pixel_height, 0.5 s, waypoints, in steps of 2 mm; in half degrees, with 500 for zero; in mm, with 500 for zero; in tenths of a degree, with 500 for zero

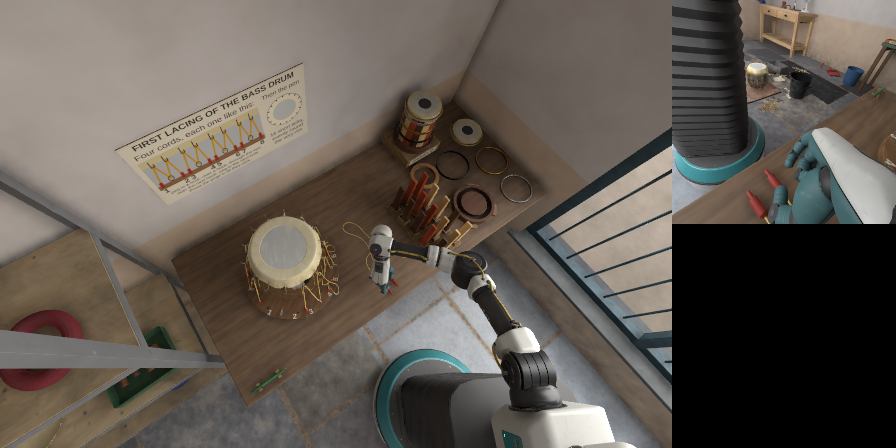R 256 1344 307, 42 89 -15, -39 3 -92, 13, tips 17 27 106, 17 67 107, 6 43 74, -10 40 66, -21 39 59. Base. Camera 1405, 3 92 38, 100 -3 0

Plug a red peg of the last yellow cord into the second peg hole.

R389284015496499499501t500500500i500499500m500500499r500500500l501499499 B500500500
